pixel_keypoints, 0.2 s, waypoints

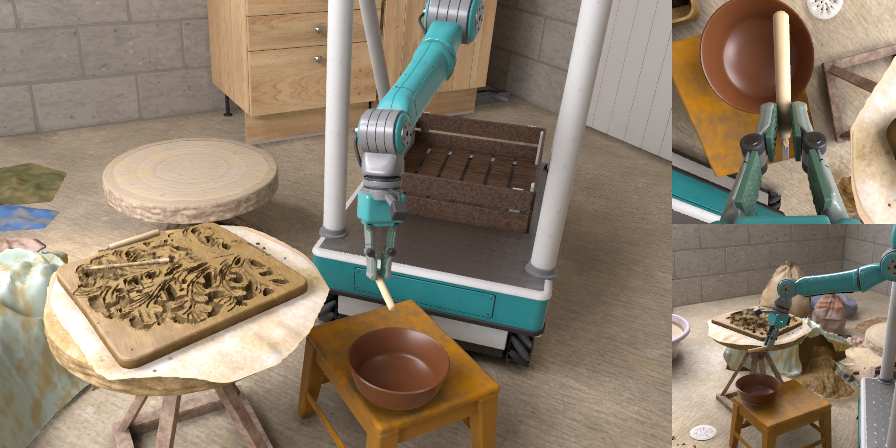R 73 78 1123, -3 98 20, -96 3 -27, 12. Camera 1059, 3 -88 -47

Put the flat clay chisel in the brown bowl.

R563501509562602507551602511
